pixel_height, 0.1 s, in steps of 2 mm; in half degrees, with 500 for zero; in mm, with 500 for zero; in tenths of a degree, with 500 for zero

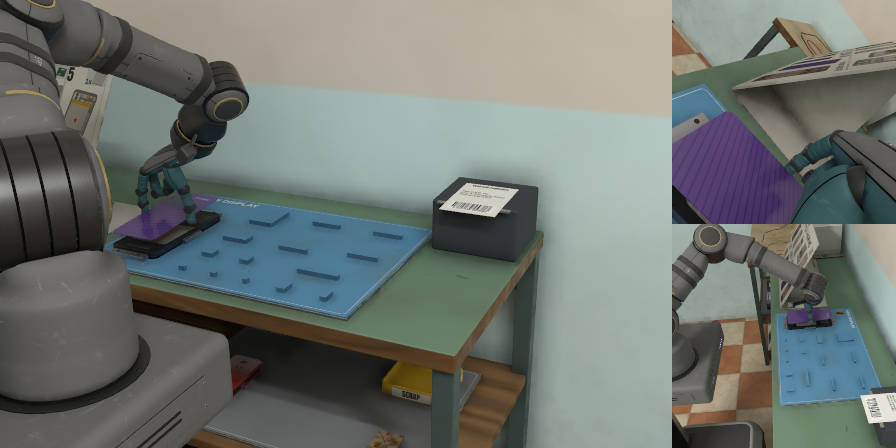R -259 417 1128, 1 100 5, -89 -2 45, 49, tips 13 -3 104, 13 79 105, 5 38 54. Base. Camera 1278, -1 36 93, 100 3 0

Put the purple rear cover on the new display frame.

R166217426499500499485t500509501i500492501m500500500 B500500500
